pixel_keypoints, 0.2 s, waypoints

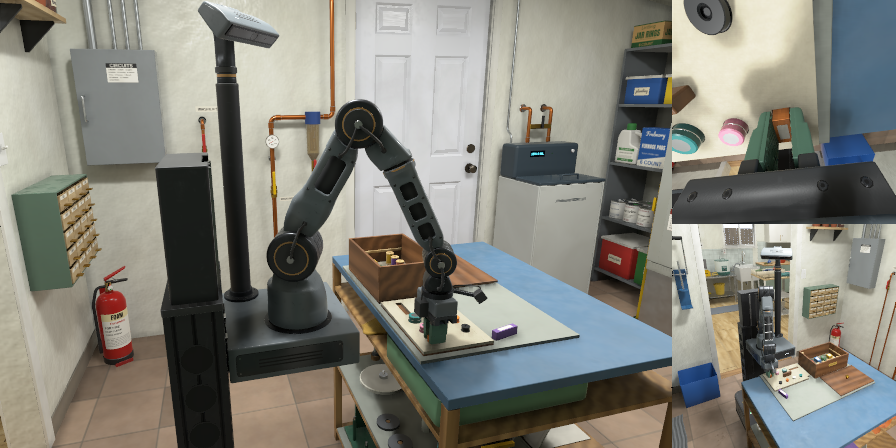R 228 256 1048, 1 96 27, 26 26 -93, 16. Base. Camera 561, -1 -96 -26

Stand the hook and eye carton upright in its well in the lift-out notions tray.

R600593500592657506602673494 B500500500
